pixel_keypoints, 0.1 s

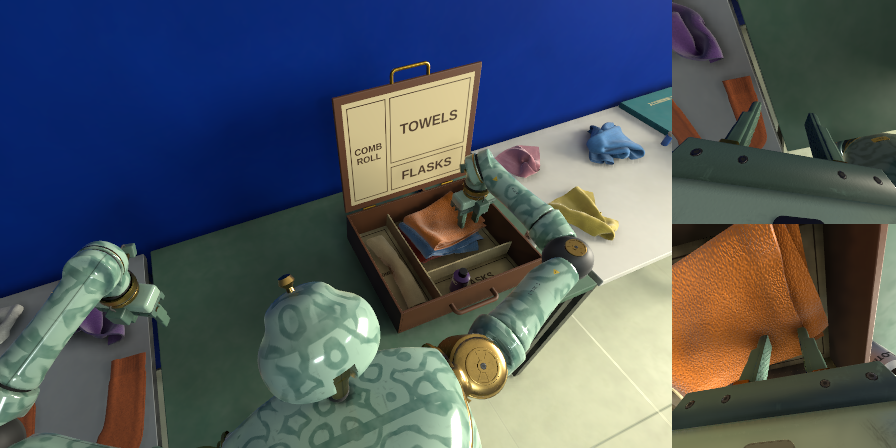R 382 -9 1108, 10 63 77, 92 -35 16, 36. L -390 196 796, 1 59 81, 99 9 -8, 59. Base. Camera 924, -5 -66 -75

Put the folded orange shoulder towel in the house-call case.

R638451501624498502638489501 L287601500 B500500500
